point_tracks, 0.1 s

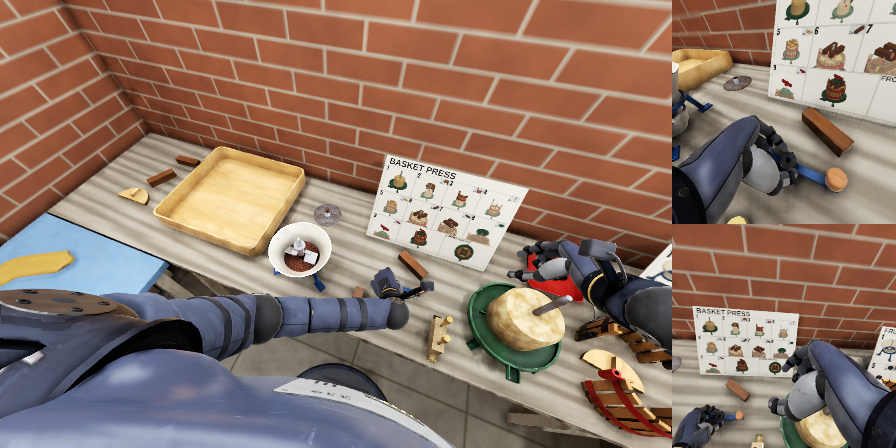R 374 80 517, -39 24 89, 63 -64 45, 27, tips 15 18 125, 15 76 125, 6 44 74, -10 40 66, -21 39 60. L 193 191 814, 45 34 83, 41 75 -53, 18, tips 15 -25 124, 15 -70 125, 6 -45 62, -10 -43 56, -22 -42 51. Base. Head 17 55. Camera 1568, 0 -57 -82
0: (595.2, 254.8, 0.410)
1: (514.9, 270.7, 0.506)
2: (521.9, 254.4, 0.527)
3: (0.015, 0.018, 0.125)
4: (0.015, 0.076, 0.125)
5: (0.006, 0.044, 0.074)
6: (-0.010, 0.040, 0.066)
7: (-0.021, 0.039, 0.060)
10: (384.7, 276.4, 0.714)
11: (398.4, 287.8, 0.804)
12: (392.2, 277.5, 0.824)
13: (0.015, -0.025, 0.124)
14: (0.015, -0.070, 0.125)
15: (0.006, -0.045, 0.062)
16: (-0.010, -0.043, 0.056)
17: (-0.022, -0.042, 0.051)
base: (0.000, 0.000, 0.000)
head: (0.297, 0.959)

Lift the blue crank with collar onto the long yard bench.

0: (595.2, 254.8, 0.410)
1: (514.9, 270.7, 0.506)
2: (521.9, 254.3, 0.527)
5: (0.006, 0.043, 0.075)
7: (-0.021, 0.039, 0.059)
10: (385.5, 270.2, 0.683)
11: (400.5, 284.1, 0.770)
12: (392.4, 271.0, 0.795)
13: (0.015, -0.018, 0.124)
14: (0.015, -0.076, 0.125)
15: (0.006, -0.044, 0.068)
16: (-0.010, -0.042, 0.060)
17: (-0.021, -0.040, 0.056)
